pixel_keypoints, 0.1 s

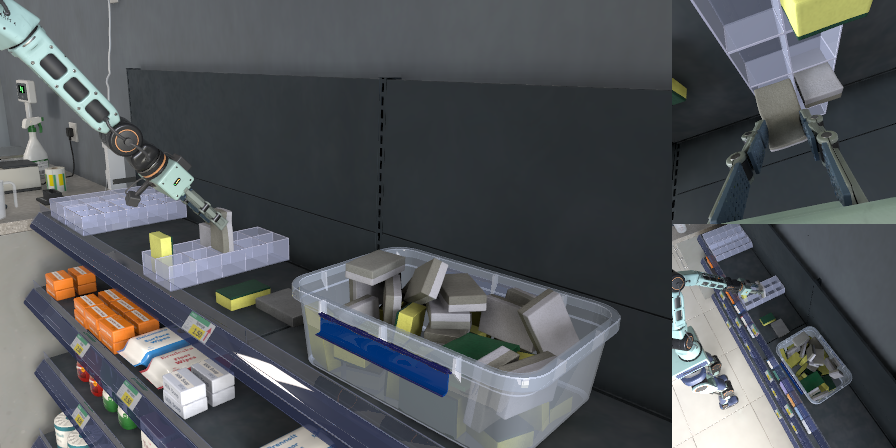R -280 -16 1314, 47 55 69, -67 -29 69, 45. Camera 480, 1 -96 -27

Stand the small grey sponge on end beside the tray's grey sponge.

R340458504381509505367498502
